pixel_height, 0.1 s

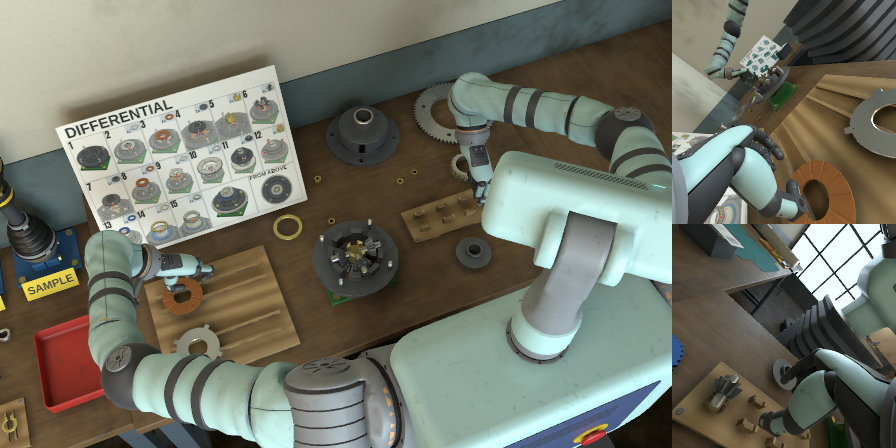R 269 1100 752, -2 100 -1, 20 0 -98, 28, tips 12 12 105, 12 67 105, 5 37 62. L -291 1140 563, 8 100 3, -93 9 -37, 18, tips 14 -18 91, 14 -61 92, 5 -36 62. Base. Camera 1180, -1 85 52, 100 1 0

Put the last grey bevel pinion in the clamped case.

R490185069500479498499t500500500i500500500m500500500 L193283040500500500501t500500500i500500500m500500500 B500500500
